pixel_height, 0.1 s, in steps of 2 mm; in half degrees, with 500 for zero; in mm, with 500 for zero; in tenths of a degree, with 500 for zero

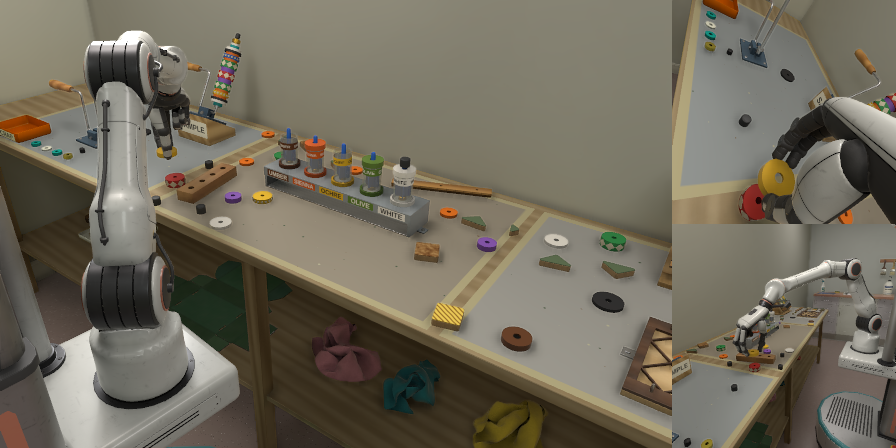R -460 609 1460, 0 100 1, -34 -1 94, 46, tips 21 32 177, 34 99 178, 9 100 178, -15 60 80, -31 59 72. Base. Camera 1518, 0 50 86, 100 -1 0

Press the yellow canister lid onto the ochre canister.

R182143462499502499485t501517497i499490498m500493498r500500500l501499500 B500500500
